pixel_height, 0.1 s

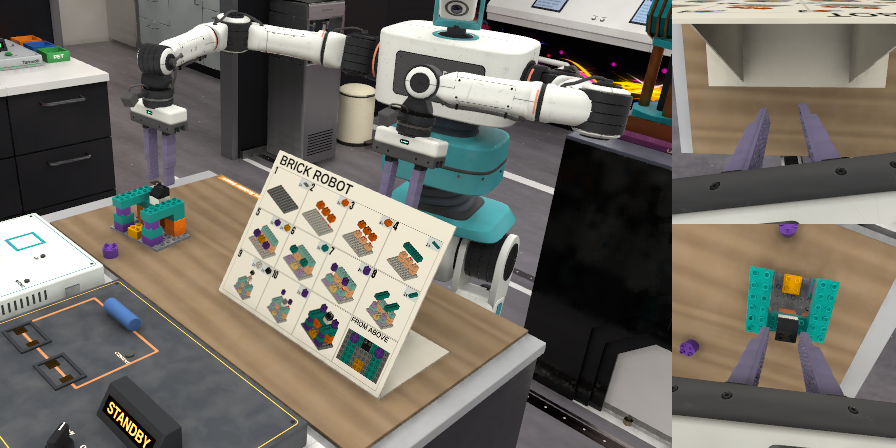R -349 610 1424, -1 100 0, -81 0 59, 41. L 144 561 1167, -12 98 -17, -81 0 59, 41. Base. Camera 748, 3 44 90, 100 -6 0

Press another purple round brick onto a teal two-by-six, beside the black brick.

R175171153497484502510 L393219187
